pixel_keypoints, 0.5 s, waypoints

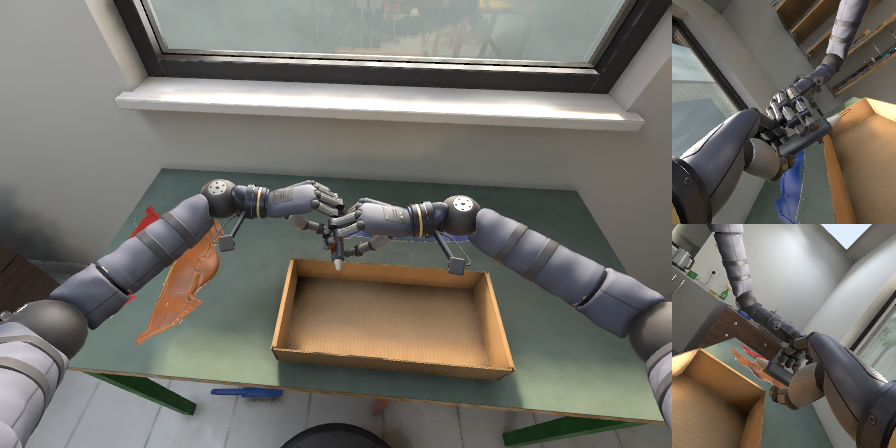R 8 43 575, -71 47 53, -71 -43 -56, 38, tips 15 20 124, 24 73 125, 6 73 125, -10 40 66, -21 39 59. L -3 5 608, 71 45 54, -71 46 54, 16, tips 15 -32 124, 21 -63 125, 3 -63 125, -13 -58 121, -27 -60 109. Base. Head 0 50. Camera 1421, 0 -64 -77

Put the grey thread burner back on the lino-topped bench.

R570472468532535490498504453t500479500i500522500m500522500r500500501l500500501 L450457500493506493501499506t503470487i500519493m501511495r500500500 B500500500
